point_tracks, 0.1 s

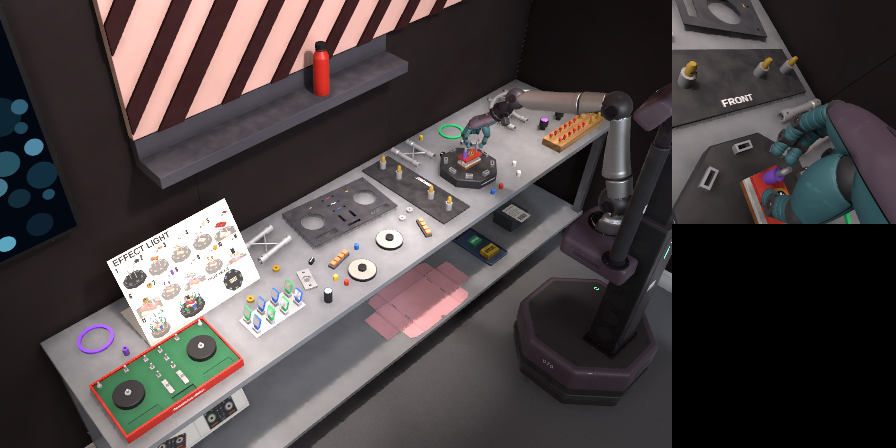R 531 -306 2452, -2 74 67, -98 -16 15, 32, tips 15 23 124, 24 70 125, 6 70 125, -10 40 66, -21 39 60. Base. Camera 1588, -1 -75 -67
0: (479.1, 116.3, 2.372)
1: (480.6, 144.0, 2.448)
2: (467.0, 142.1, 2.456)
3: (0.015, 0.023, 0.124)
4: (0.024, 0.070, 0.125)
5: (0.006, 0.070, 0.125)
6: (-0.010, 0.040, 0.066)
7: (-0.021, 0.039, 0.060)
base: (0.000, 0.000, 0.000)

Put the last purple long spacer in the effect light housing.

0: (479.1, 116.2, 2.372)
1: (480.7, 144.0, 2.449)
2: (467.0, 142.0, 2.457)
5: (0.006, 0.071, 0.125)
base: (0.000, 0.003, 0.000)
